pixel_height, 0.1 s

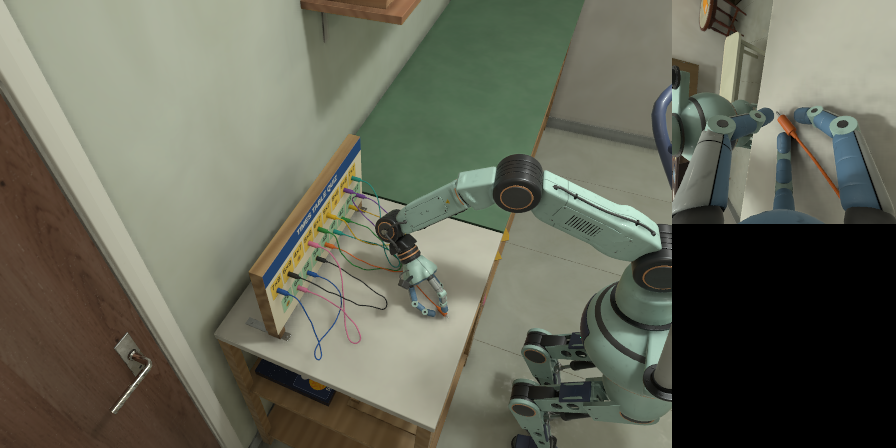R 205 1175 766, 46 64 -62, -38 77 52, 28, tips 0 -22 146, 19 11 146, -19 11 146. Base. Camera 1198, -4 73 68, 100 6 0

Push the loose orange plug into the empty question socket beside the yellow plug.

R438308016500500500499t500500500i500500500m500500500 B500500500
